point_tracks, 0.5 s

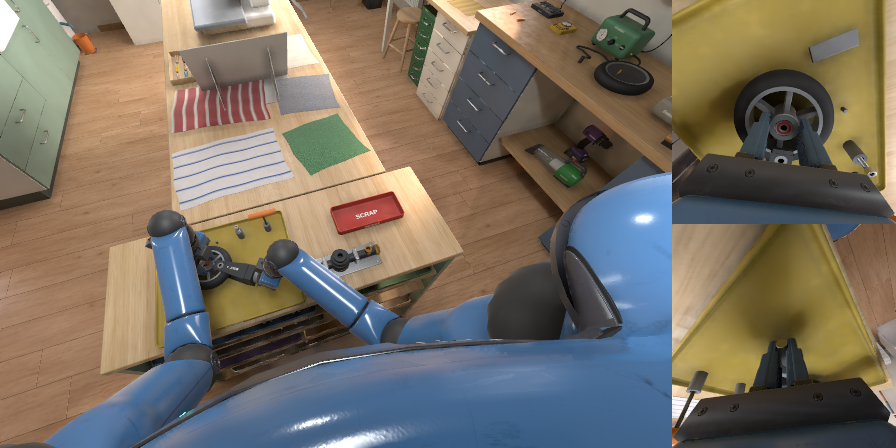R -203 162 839, -37 40 84, -22 84 -50, 13. L -388 120 841, -1 51 86, 22 -84 50, 39. Base. Camera 840, 0 -51 -86
0: (273.9, 266.6, 0.739)
1: (268.3, 272.5, 0.848)
2: (264.5, 282.9, 0.831)
10: (186.6, 245.2, 0.738)
11: (209.0, 254.3, 0.856)
12: (199.9, 272.5, 0.826)
base: (0.000, 0.000, 0.000)

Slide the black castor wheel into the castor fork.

0: (274.0, 266.7, 0.738)
1: (267.6, 274.6, 0.844)
2: (265.3, 280.9, 0.834)
10: (189.2, 244.3, 0.738)
11: (210.5, 255.0, 0.854)
12: (203.1, 270.1, 0.829)
